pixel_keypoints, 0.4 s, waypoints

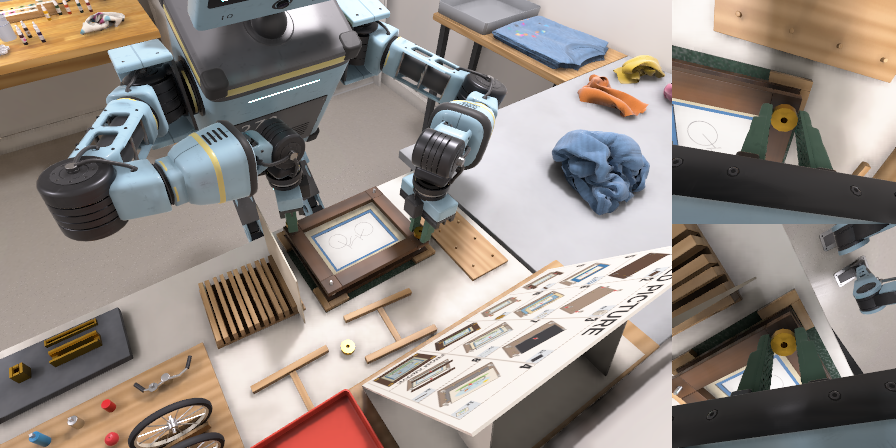R -97 -6 858, 2 66 75, -24 -73 64, 24. L 178 15 835, 1 66 75, 52 64 -57, 26. Base. Camera 706, -1 -66 -75

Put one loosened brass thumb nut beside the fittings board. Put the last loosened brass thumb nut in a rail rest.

R461446451465518457468497454 L602447470597520475587501472 B500500500
